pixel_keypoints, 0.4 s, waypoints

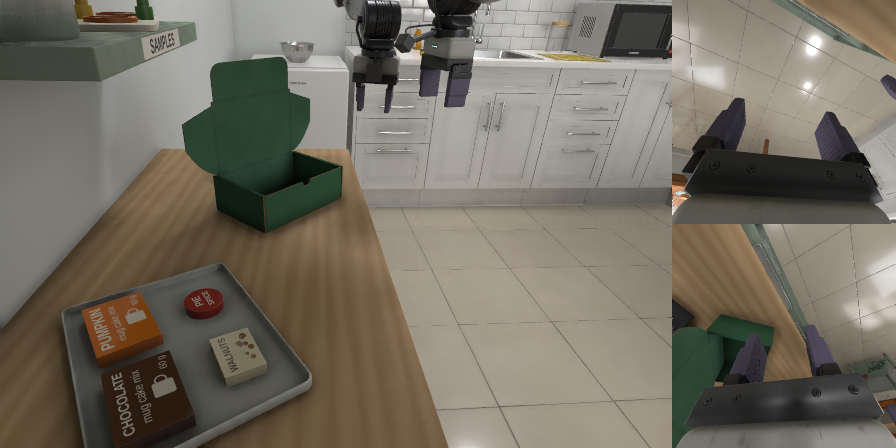R 85 -266 958, -3 88 46, 98 13 -18, 50. L 202 -248 821, -3 88 47, -31 -45 84, 87. Base. Camera 402, 3 -88 -47

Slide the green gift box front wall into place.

R541236500520320500551324500 L612204501589299501618315501 B511545376
